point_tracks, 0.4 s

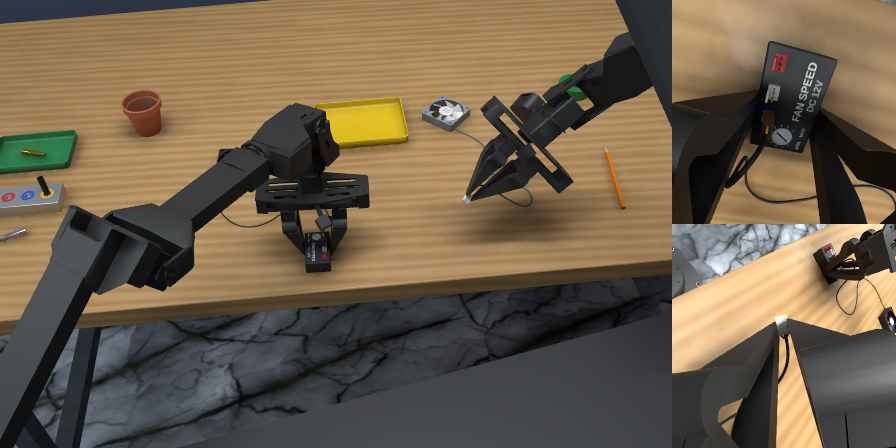R 186 -45 974, -70 64 33, -72 -65 -26, 7. L -26 31 1024, 6 76 65, -100 5 3, 34. Camera 1567, -5 -69 -72
0: (544.8, 128.6, 0.935)
1: (480.7, 196.3, 0.978)
2: (467.1, 182.8, 0.971)
10: (309.9, 176.5, 0.946)
11: (297.7, 245.9, 1.024)
12: (335.8, 243.8, 1.023)

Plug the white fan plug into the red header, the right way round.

0: (532.9, 112.5, 0.933)
1: (469.6, 182.3, 0.968)
2: (462.2, 176.2, 0.954)
10: (317.3, 178.7, 0.942)
11: (311.0, 250.7, 1.017)
12: (340.8, 242.6, 1.024)
